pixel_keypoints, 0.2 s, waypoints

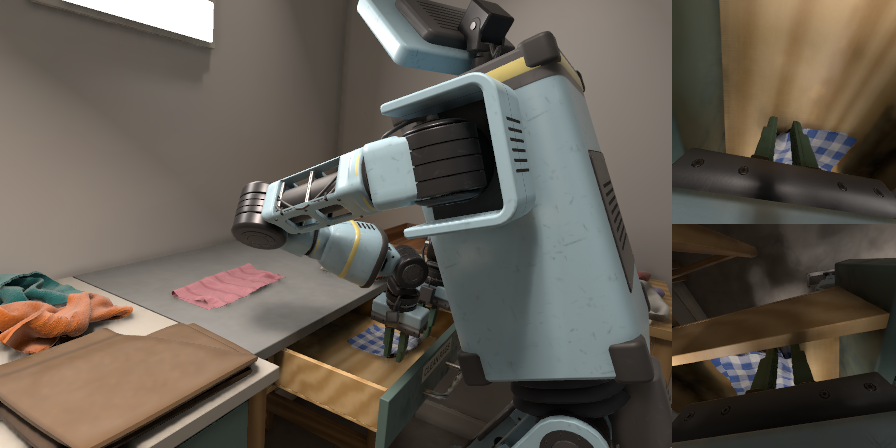R 211 260 1061, -24 97 9, 81 25 -53, 19. L 126 280 940, -8 94 34, -83 -25 50, 19. Base. Camera 1192, 7 -98 -19

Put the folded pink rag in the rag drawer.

R594576509577643505591650504 L558609500547678495563687494
